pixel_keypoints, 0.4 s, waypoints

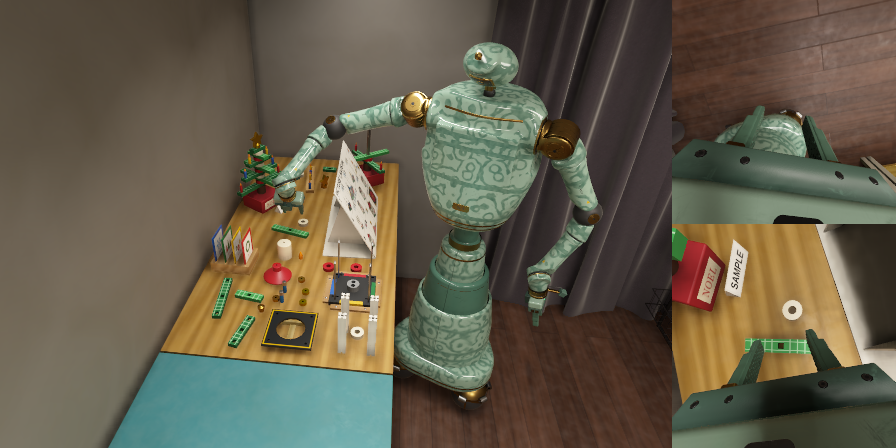R -173 -56 1966, 8 45 89, 99 10 -14, 60. L 790 368 1905, 19 85 50, -51 52 -69, 54. Base. Camera 1954, 0 -83 -56

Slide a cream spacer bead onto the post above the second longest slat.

R461460534455477533474479535 L700603500 B500500500
